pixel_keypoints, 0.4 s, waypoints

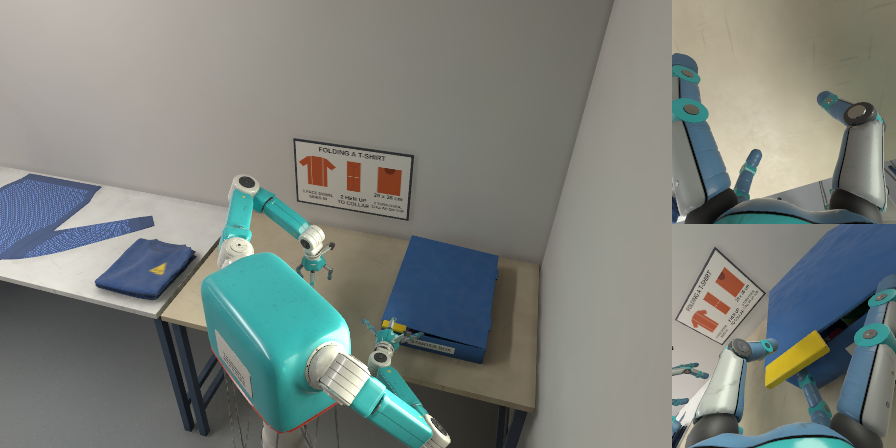R 194 342 1839, 30 -43 85, -5 88 47, 26, tips 0 -18 123, 100 0 105, 0 21 123, -100 0 105. L -79 194 2004, 2 69 73, 100 4 -6, 88, tips 0 53 123, 96 0 108, 0 -48 123, -96 0 108. Base. Camera 1456, -1 -82 -58

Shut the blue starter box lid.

R547687506556648507555659503t500499500i500500500m500495498r500500500 L476546500491578500465576500t500500500i501500499m500500500r500500500 B501500500
